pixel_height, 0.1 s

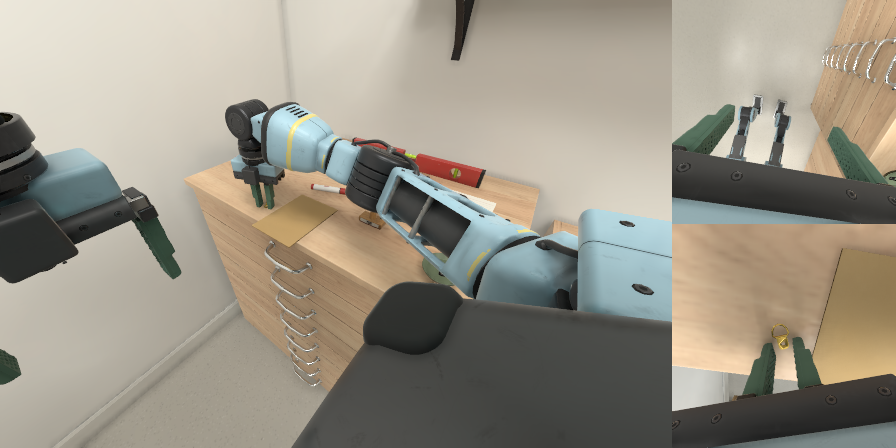R -185 364 553, -1 100 0, 96 1 -27, 22. L -207 192 129, 0 100 0, 60 0 80, 110. Camera 378, 0 62 79, 100 0 0

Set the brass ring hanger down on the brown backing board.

R264203011500500500500 L097305186
